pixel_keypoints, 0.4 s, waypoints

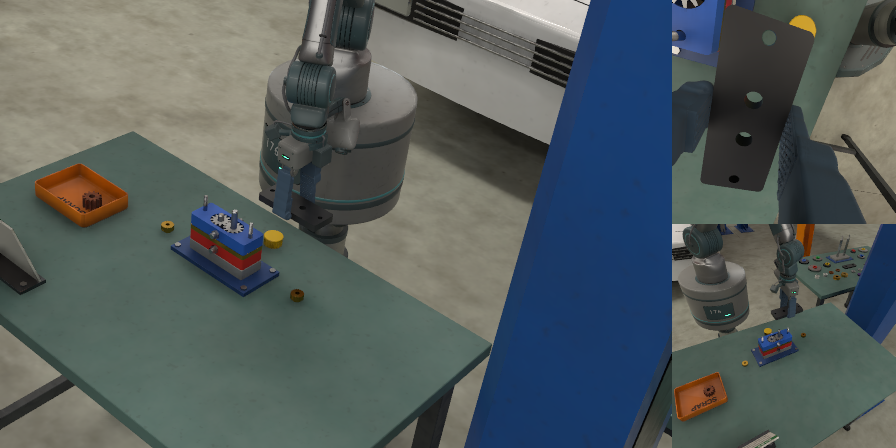R -58 -47 1869, -6 79 62, 64 -44 63, 56. Base. Camera 1170, 12 -82 -56

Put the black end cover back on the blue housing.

R412366494399456496424435492 B500500500
